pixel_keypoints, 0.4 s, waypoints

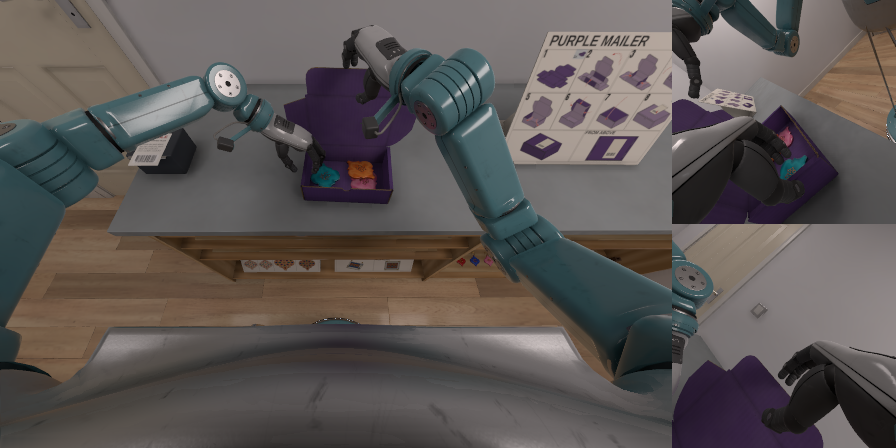R 37 -273 424, -25 -16 96, -34 -91 -24, 47, tips 15 16 124, 21 78 125, 4 78 125. L -79 -140 557, 11 46 88, -99 0 12, 36, tips 15 -21 125, 21 -72 126, 4 -73 126. Base. Head 0 63. Camera 1278, 0 -45 -89

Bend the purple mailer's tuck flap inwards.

R521203482510292493506226485t500500500i500500500m500500500 L456369553456424544480423542t500500500i500500500m500500500
